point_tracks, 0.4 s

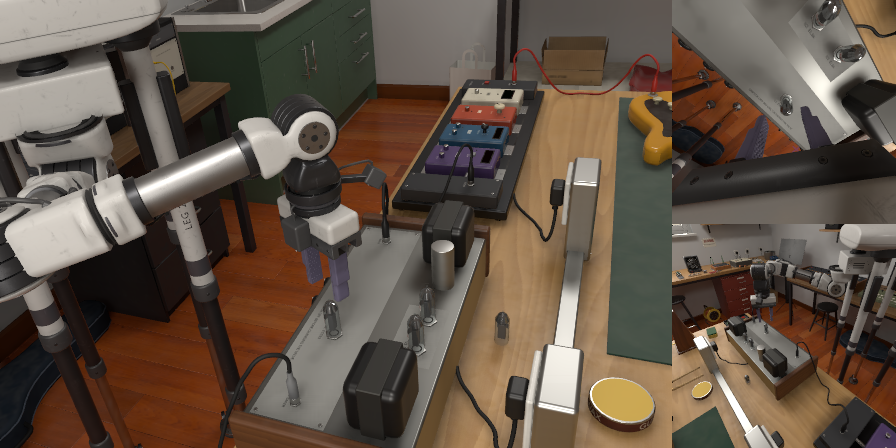R -11 78 832, 11 85 52, 63 35 -70, 46. Camera 683, -11 -85 -52
0: (314.8, 203.8, 0.770)
1: (311.6, 270.8, 0.856)
2: (342.2, 291.1, 0.809)

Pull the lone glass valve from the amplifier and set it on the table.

0: (318.2, 237.9, 0.790)
1: (314.8, 300.0, 0.876)
2: (344.8, 321.4, 0.830)
